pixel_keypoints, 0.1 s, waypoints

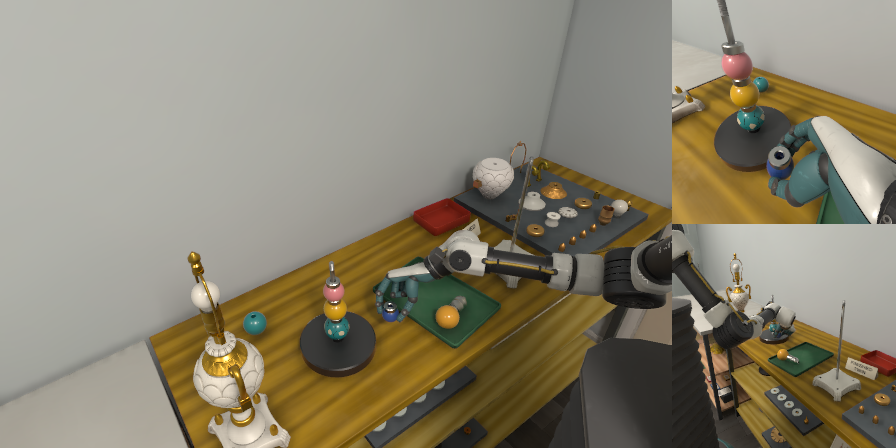R 128 204 1042, -31 95 9, -80 -31 51, 31, tips 15 23 124, 24 69 126, 6 69 125, -10 42 56, -22 42 51. Base. Camera 855, -6 -81 -58

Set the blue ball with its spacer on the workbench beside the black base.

R572574521563649525549640517t502523493i498487497m500489496r501500500l501499502 B500500500
